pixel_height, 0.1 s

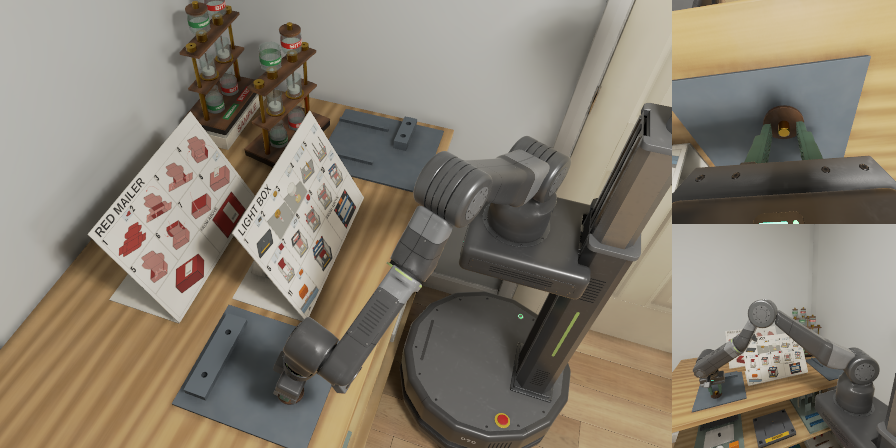R -100 1127 522, -22 97 9, -37 0 -93, 33. Base. Camera 1165, 0 76 65, 100 0 0

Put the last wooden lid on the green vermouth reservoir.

R289386038500500500467
